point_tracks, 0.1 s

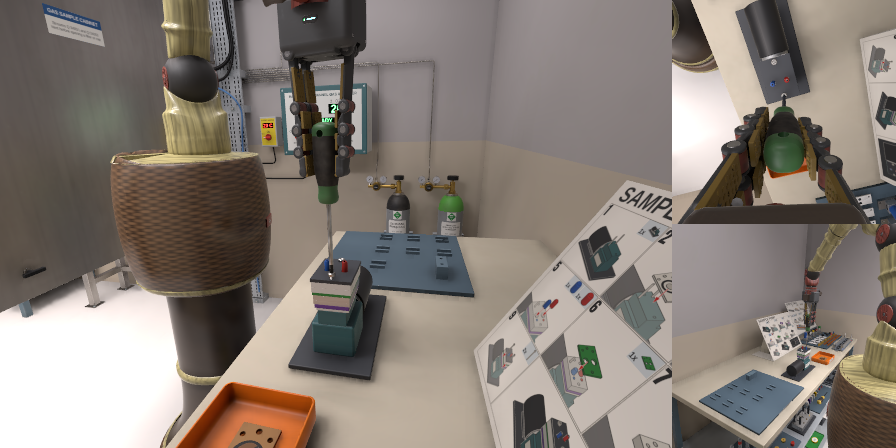R -12 -82 420, 3 96 28, 88 11 -46, 30. Camera 336, -3 -96 -28
0: (322.1, 53.1, 0.386)
1: (308.9, 157.7, 0.431)
2: (343.6, 158.5, 0.408)

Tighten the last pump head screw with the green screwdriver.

0: (321.0, 57.0, 0.388)
1: (320.9, 160.6, 0.430)
2: (328.9, 161.7, 0.414)
